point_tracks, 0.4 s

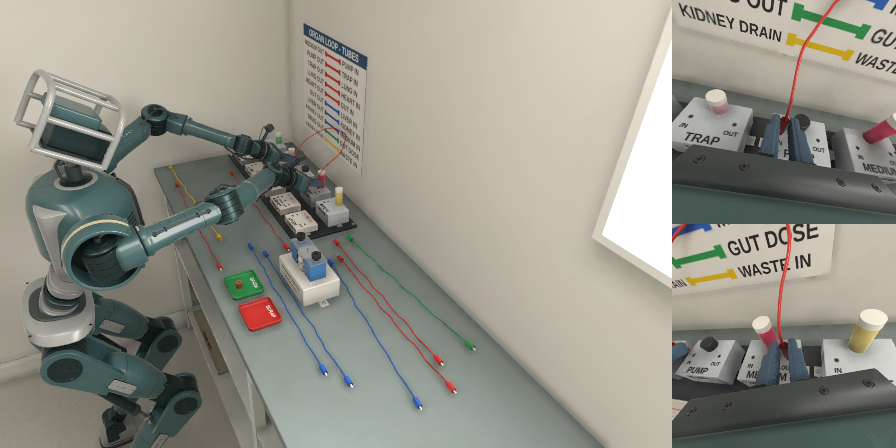R -64 -140 1801, 66 7 75, 66 43 -62, 13. L -154 -235 1948, 79 17 59, 45 50 -74, 13. Base. Camera 973, 2 -83 -55
0: (290.4, 177.0, 1.711)
1: (313.0, 179.9, 1.811)
2: (319.1, 183.6, 1.791)
10: (264.5, 150.7, 1.877)
11: (294.6, 160.8, 1.936)
12: (291.2, 157.1, 1.960)
base: (0.000, 0.000, 0.000)

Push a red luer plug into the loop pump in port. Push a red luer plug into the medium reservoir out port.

0: (290.5, 179.0, 1.716)
1: (314.2, 182.4, 1.811)
2: (317.9, 184.7, 1.799)
10: (264.8, 152.3, 1.880)
11: (294.1, 161.7, 1.944)
12: (291.9, 159.5, 1.959)
